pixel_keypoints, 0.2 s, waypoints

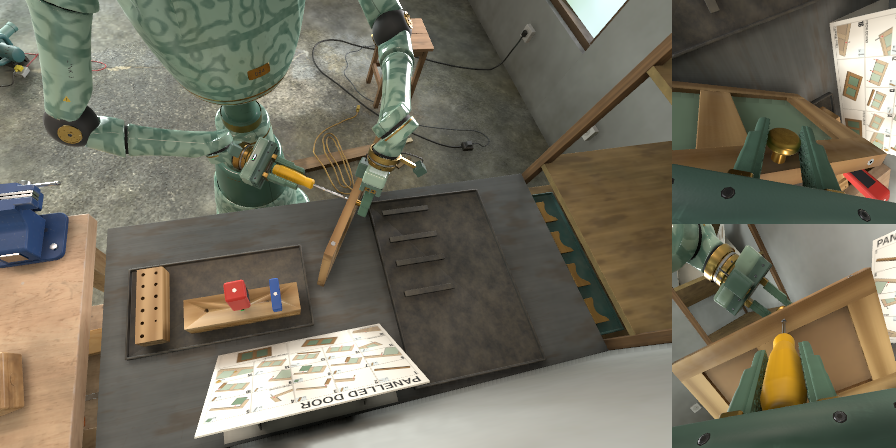R -96 -111 848, 92 38 -8, -39 90 -21, 31. L 69 -41 837, -24 74 63, -29 57 -77, 30. Base. Camera 961, 11 -42 -90

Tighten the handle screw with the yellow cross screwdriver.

R416403499464418497457441500 L543409500525476514527470487 B500500500
